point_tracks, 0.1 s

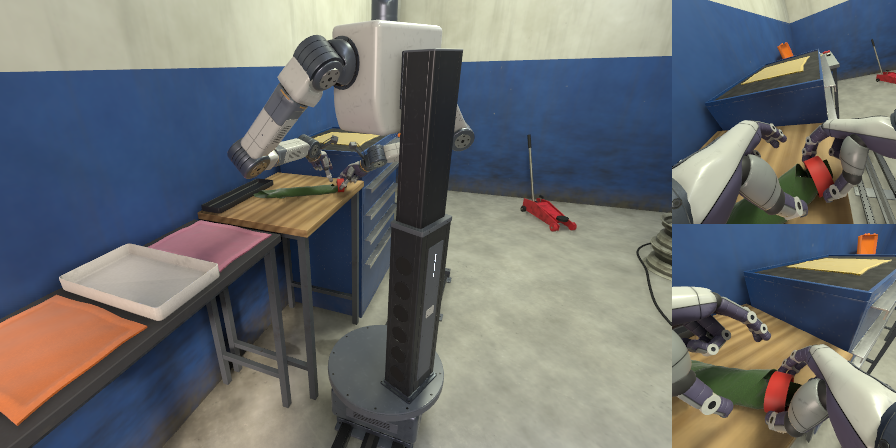R 22 -173 1524, -61 74 28, -9 -41 91, 52, tips 15 12 125, 24 79 125, 7 80 125, -10 43 56, -22 42 51. L -27 -217 1497, 38 72 58, 9 60 -80, 86, tips 15 3 124, 24 -97 125, 6 -97 125, -10 -40 66, -22 -40 60. Base. Camera 1343, -3 -91 -41
0: (357.4, 161.5, 1.491)
1: (340.8, 185.9, 1.492)
2: (339.2, 180.7, 1.557)
3: (0.015, 0.012, 0.125)
4: (0.024, 0.079, 0.125)
5: (0.007, 0.080, 0.125)
6: (-0.010, 0.043, 0.056)
7: (-0.022, 0.042, 0.051)
10: (317.1, 148.6, 1.428)
11: (329.6, 178.3, 1.455)
12: (327.8, 166.4, 1.539)
13: (0.015, 0.003, 0.124)
14: (0.024, -0.097, 0.125)
15: (0.006, -0.097, 0.125)
16: (-0.010, -0.040, 0.066)
17: (-0.022, -0.040, 0.060)
base: (0.000, 0.000, 0.000)

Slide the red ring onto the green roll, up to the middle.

0: (357.4, 161.6, 1.492)
1: (340.6, 185.4, 1.499)
2: (339.3, 181.3, 1.551)
3: (0.016, 0.034, 0.121)
4: (0.023, 0.068, 0.123)
5: (0.006, 0.069, 0.123)
10: (317.1, 152.8, 1.450)
11: (329.6, 182.3, 1.459)
12: (327.8, 173.0, 1.554)
13: (0.015, 0.005, 0.124)
14: (0.024, -0.099, 0.125)
15: (0.006, -0.098, 0.125)
